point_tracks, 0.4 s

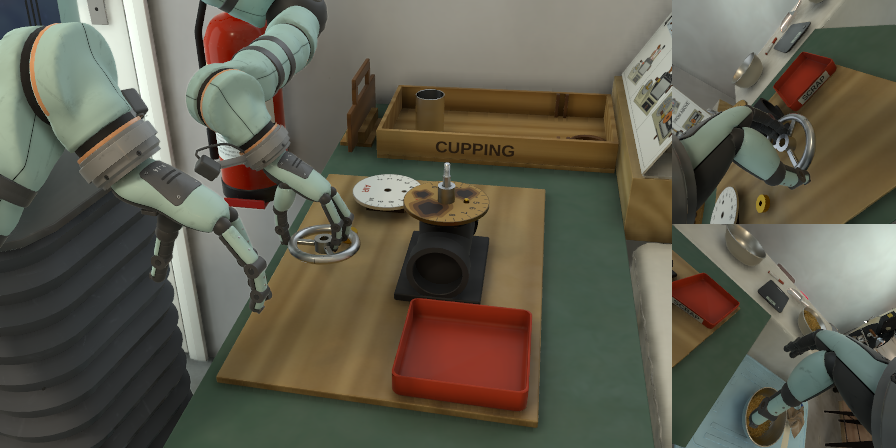R -108 49 641, 4 86 51, 92 16 -35, 81, tips 13 -10 103, 18 89 104, 3 90 105. L -31 19 956, 5 86 51, -97 -8 24, 50, tips 13 -6 105, 18 -69 105, 3 -70 106. Base. Camera 599, -5 -86 -51
0: (186.5, 152.0, 0.579)
1: (156.6, 270.5, 0.658)
2: (260.2, 292.5, 0.623)
3: (0.013, -0.010, 0.103)
4: (0.018, 0.089, 0.104)
5: (0.003, 0.090, 0.105)
10: (303.3, 151.5, 0.894)
11: (283.5, 235.6, 0.964)
12: (337.3, 240.6, 0.947)
13: (0.013, -0.006, 0.105)
14: (0.018, -0.069, 0.105)
15: (0.003, -0.070, 0.106)
base: (0.000, 0.000, 0.000)

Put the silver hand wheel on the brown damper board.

0: (186.6, 151.8, 0.579)
1: (156.7, 270.4, 0.658)
2: (260.3, 292.5, 0.623)
10: (304.8, 198.9, 0.926)
11: (291.0, 277.7, 0.994)
12: (332.1, 281.8, 0.981)
13: (0.014, -0.028, 0.103)
14: (0.017, -0.056, 0.104)
15: (0.004, -0.061, 0.104)
